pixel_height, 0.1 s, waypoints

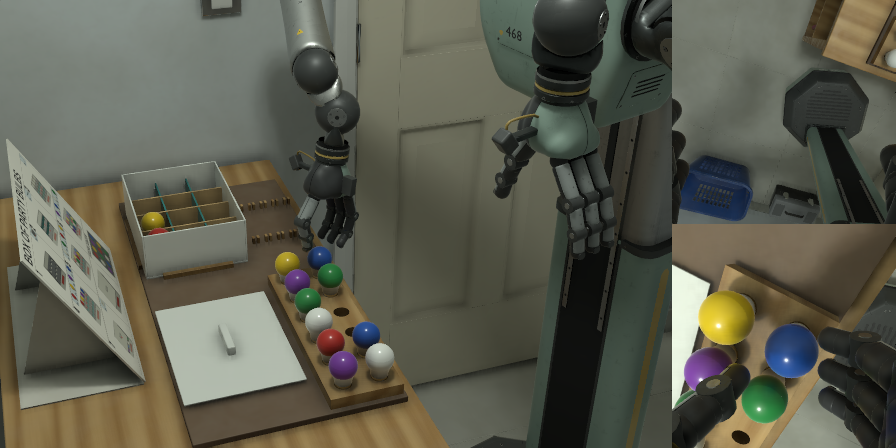R -24 903 1480, -13 98 -15, 65 19 73, 45, tips 0 -32 145, 23 31 146, 0 31 147, -23 31 146. L 248 567 989, 0 100 0, -55 0 84, 126, tips 0 76 145, 23 -74 147, 0 -74 147, -23 -74 147. Base. Camera 1014, 0 51 86, 100 0 0

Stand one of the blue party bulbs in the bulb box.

R319242100500498500501t500499500i500500500m500499500r500500500 L545211447500500500500 B500500500
